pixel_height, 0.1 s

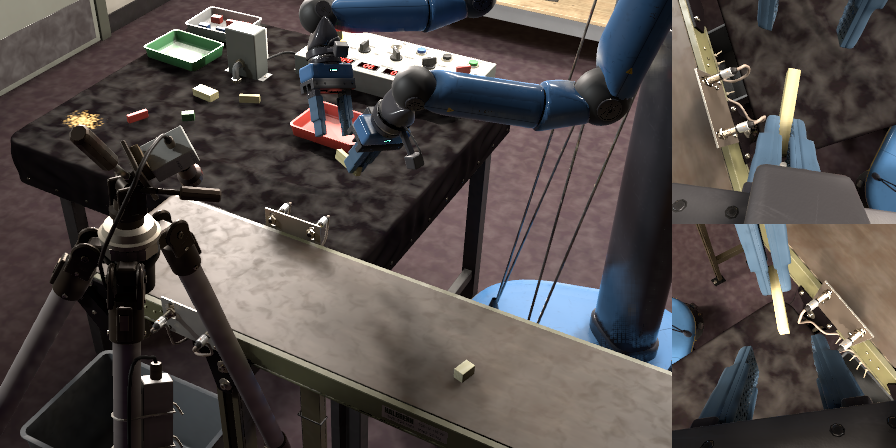R -17 920 1538, 12 76 -64, -84 -26 -47, 49. L 23 943 1454, -43 85 30, 83 25 49, 10. Camera 1114, -1 60 80, 100 1 0

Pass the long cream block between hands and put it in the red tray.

R333128194500500500500 L353160171500504501490
